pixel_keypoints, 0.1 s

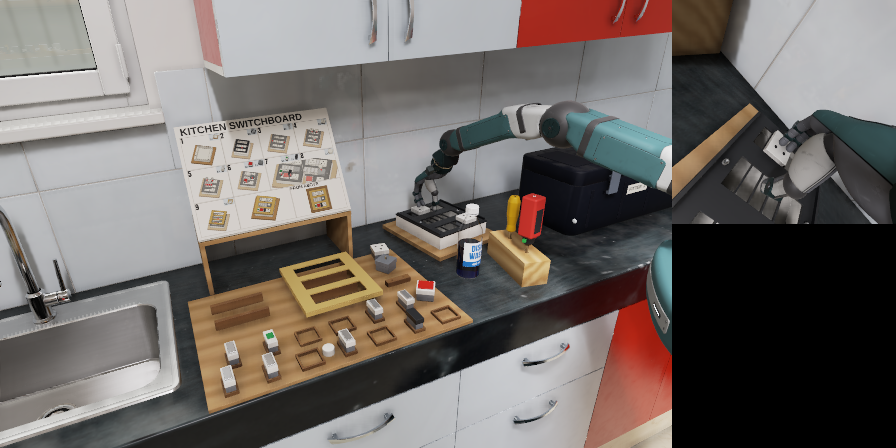R 292 -61 1411, 13 93 34, -48 -24 84, 55, tips 15 12 124, 21 82 126, 4 82 125. Base. Camera 652, -6 -91 -42

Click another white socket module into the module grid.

R587422504596479507583473501t500501500i500500500 B500500500
